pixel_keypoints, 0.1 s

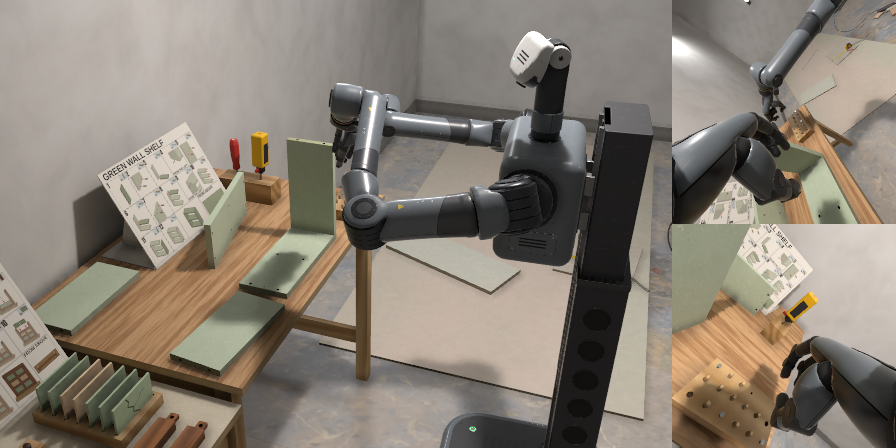R 45 -192 2289, -2 80 59, -95 -20 25, 11, tips 17 26 108, 25 63 109, 6 43 75, -13 40 67. L 19 -171 1887, -24 82 53, -26 47 -84, 44, tips 16 -17 124, 26 -77 124, 6 -77 124, -15 -77 121. Base. Camera 1092, -1 -88 -48

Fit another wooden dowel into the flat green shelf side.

R516362506519414505513412505t500502499i500497498m500500498r500500500 L518337500503407498509391502t500500500i500501500r500500500 B500500500
